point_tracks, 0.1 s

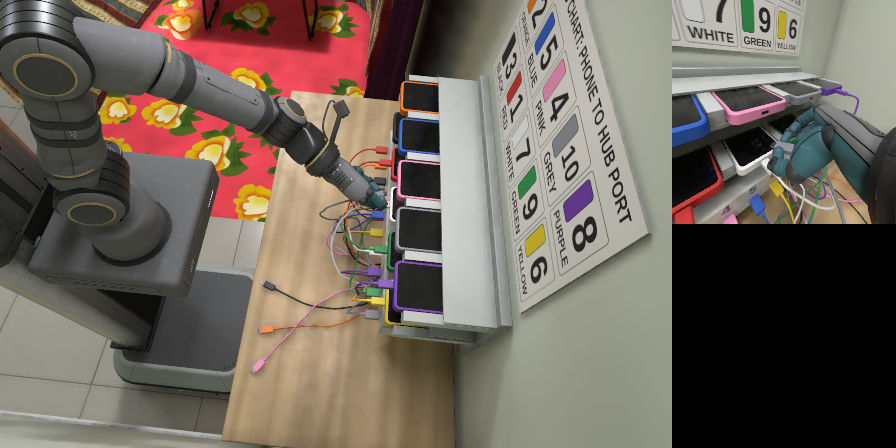R 80 -49 744, 63 22 75, 38 75 -54, 3, tips 16 27 91, 15 48 92, 6 38 53. Base. Camera 832, 4 -46 -89
0: (338.3, 175.0, 0.655)
1: (377.2, 191.0, 0.751)
2: (382.9, 200.3, 0.738)
3: (0.016, 0.027, 0.091)
4: (0.015, 0.048, 0.092)
5: (0.006, 0.038, 0.053)
base: (0.000, 0.000, 0.000)

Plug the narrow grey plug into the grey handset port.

0: (340.2, 179.3, 0.670)
1: (375.5, 186.6, 0.770)
2: (382.5, 193.1, 0.760)
3: (0.017, 0.034, 0.088)
4: (0.016, 0.041, 0.088)
5: (0.006, 0.037, 0.053)
